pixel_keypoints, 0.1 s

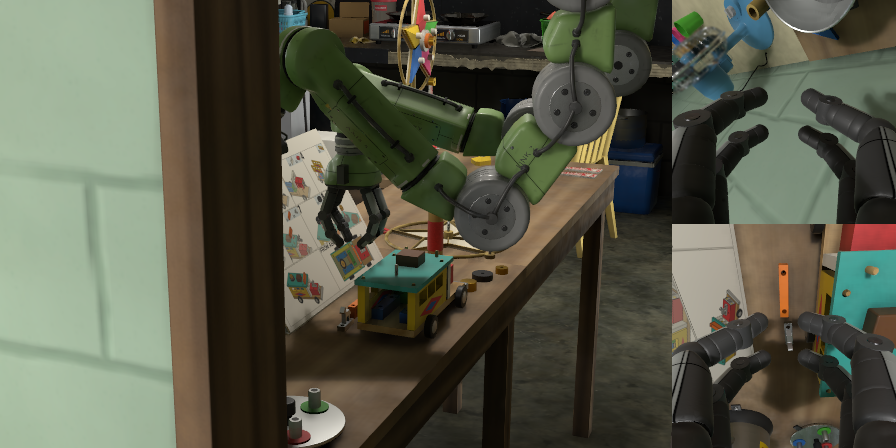R 32 24 1895, 3 98 22, 91 7 -41, 24, tips 19 -20 146, 18 19 146, -18 20 146, -18 -20 146. L -210 -47 1485, -70 66 28, 40 68 -61, 27, tips 18 21 146, 18 -22 147, -18 -22 147, -18 21 147. Base. Camera 677, -1 -96 -27

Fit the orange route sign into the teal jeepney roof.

R502445512502546510521545510t500500501i500501501m500500501r500500501 L404356500349461501340431499t500500500i500500500m500501500r500501500 B500500500
